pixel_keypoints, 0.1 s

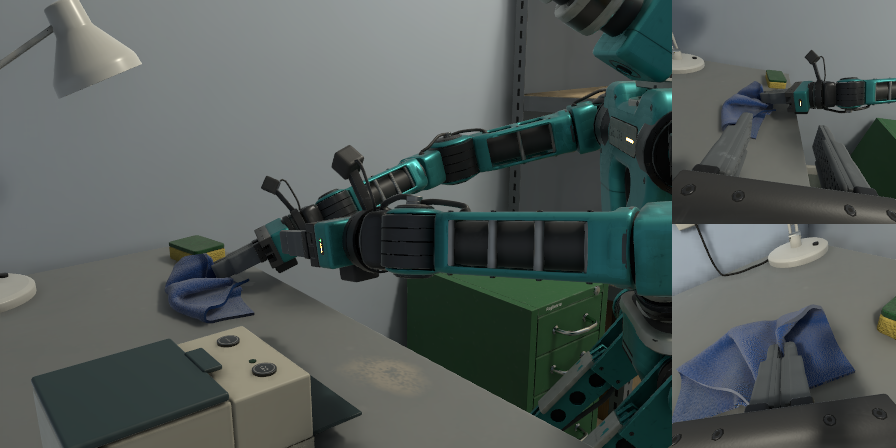R -183 73 1017, -89 45 -11, -21 -18 96, 4. L -25 16 793, -48 0 88, 87 -16 47, 65. Camera 1161, -3 -96 -26

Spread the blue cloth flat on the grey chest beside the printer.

R462505488400570491399565487 L529521500
